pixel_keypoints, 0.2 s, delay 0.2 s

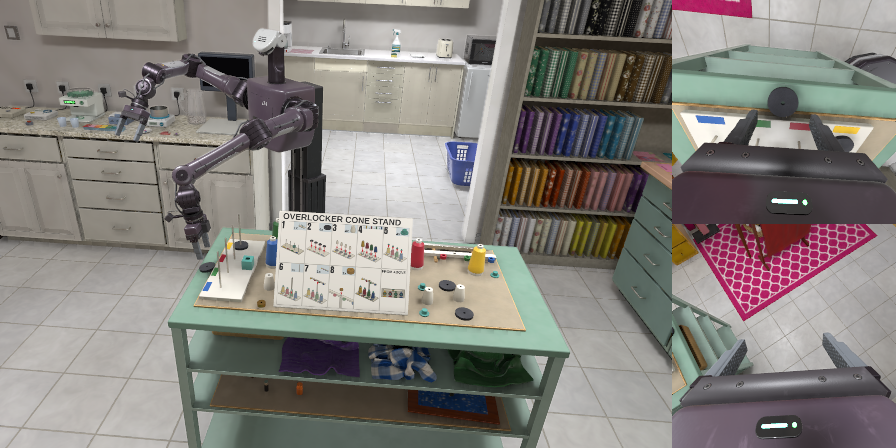R -863 -365 2033, -35 94 -5, -83 -28 47, 110. L -481 94 1784, 12 88 45, 7 -46 88, 75. Base. Camera 1808, 4 -89 -46

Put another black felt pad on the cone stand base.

R303327500 L360510510372543509365562510 B500500500
